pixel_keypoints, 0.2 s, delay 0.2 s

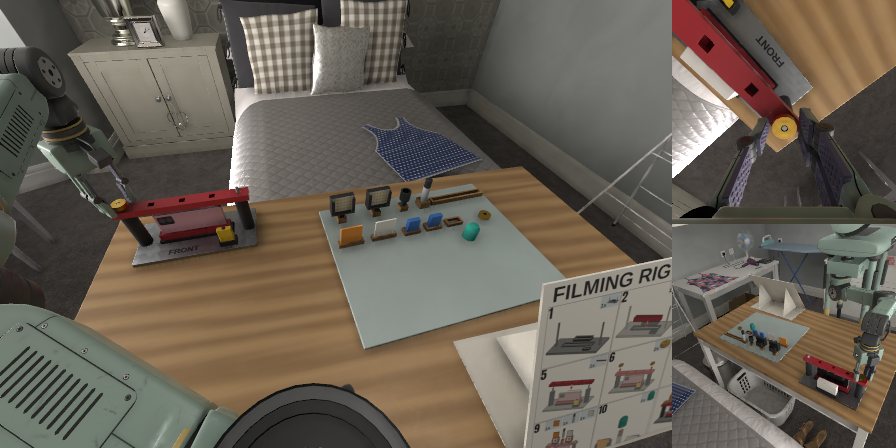R -462 -49 587, 0 70 71, -49 62 -61, 37. Base. Head -12 46. Camera 531, 0 -70 -72

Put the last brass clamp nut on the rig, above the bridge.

R240374473292442477265465476 B500500500
